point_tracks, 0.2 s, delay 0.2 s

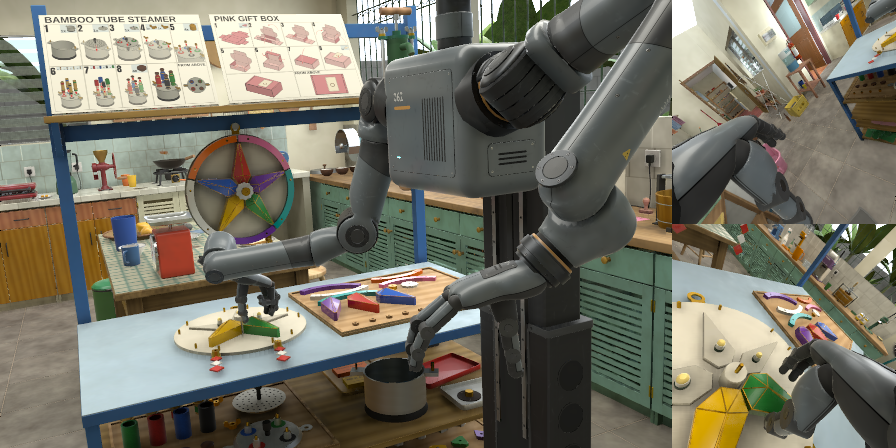R -205 233 1607, 7 98 18, 71 -17 68, 58, tips 17 9 123, 27 84 124, 6 83 124, -13 40 67. L 154 160 734, -13 97 20, 99 15 -7, 96, tips 17 13 122, 29 -106 123, 6 -107 125, -18 -107 121. Base. Camera 1381, -7 -98 -18
0: (252.2, 267.7, 1.586)
1: (244.2, 316.5, 1.580)
2: (268.2, 308.5, 1.633)
3: (0.017, 0.009, 0.123)
4: (0.027, 0.084, 0.124)
5: (0.006, 0.083, 0.124)
6: (-0.013, 0.040, 0.067)
10: (482.7, 261.1, 0.711)
11: (513.6, 365.9, 0.730)
12: (416.0, 350.0, 0.738)
13: (0.017, 0.013, 0.122)
14: (0.029, -0.106, 0.123)
15: (0.006, -0.107, 0.125)
16: (-0.018, -0.107, 0.121)
base: (0.000, 0.000, 0.000)

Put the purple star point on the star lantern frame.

0: (267.5, 249.2, 1.606)
1: (258.3, 296.9, 1.606)
2: (284.5, 290.3, 1.649)
5: (0.006, 0.084, 0.124)
6: (-0.013, 0.040, 0.066)
10: (483.1, 261.1, 0.711)
11: (514.0, 365.9, 0.730)
12: (416.4, 350.0, 0.738)
